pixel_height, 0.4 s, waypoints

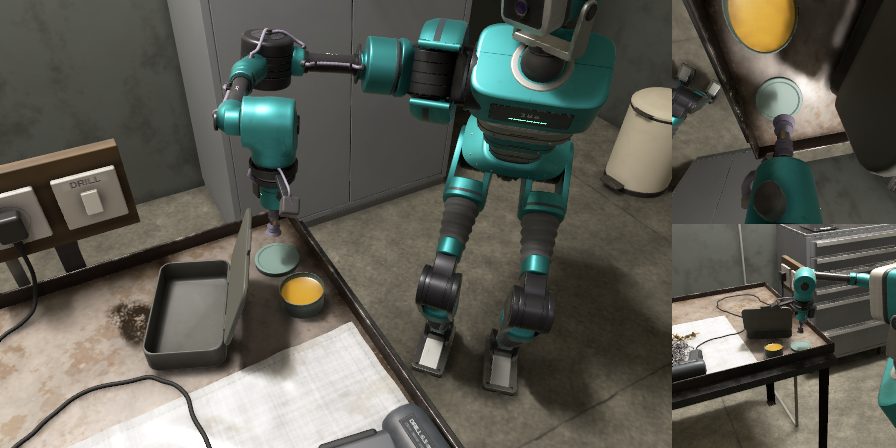R -100 568 641, -7 99 -10, -84 -11 -53, 40. Camera 631, 0 65 76, 100 1 0

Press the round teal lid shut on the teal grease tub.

R274239047500500500460
